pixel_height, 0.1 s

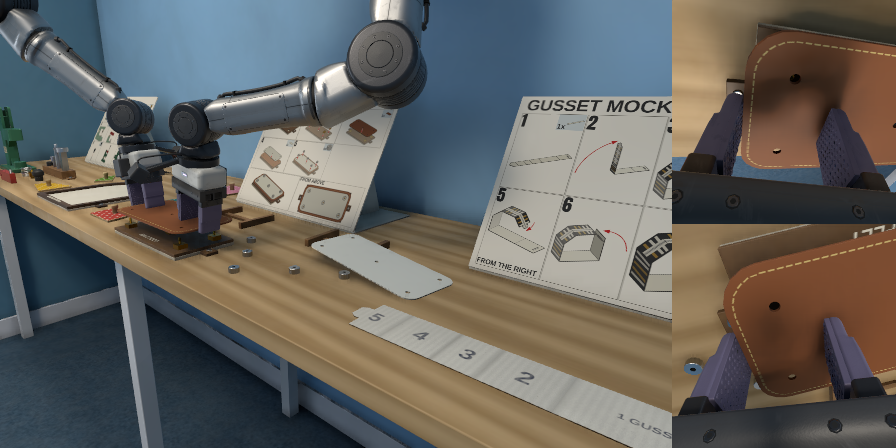R -250 217 804, -12 99 11, -72 -16 68, 58. L -398 216 944, 11 99 -11, 72 -15 -68, 59. Base. Camera 275, 0 27 96, 100 1 0

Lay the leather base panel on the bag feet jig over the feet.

R194221052501500501497 L145204052499500499497 B500500500
